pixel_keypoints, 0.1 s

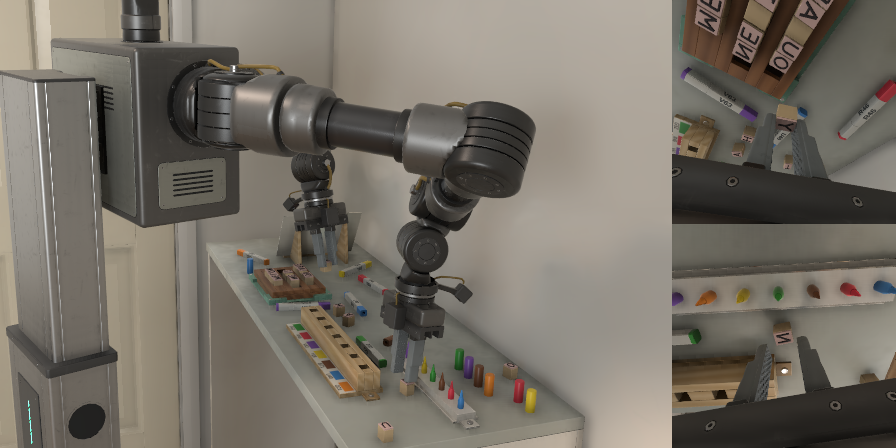R 111 237 1271, -11 97 20, 50 23 -83, 29. L -19 80 1692, 15 99 4, 80 -14 59, 19. Base. Camera 597, 3 -97 -26

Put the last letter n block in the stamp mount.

R577611500 L472477508483558501471559509 B500500500
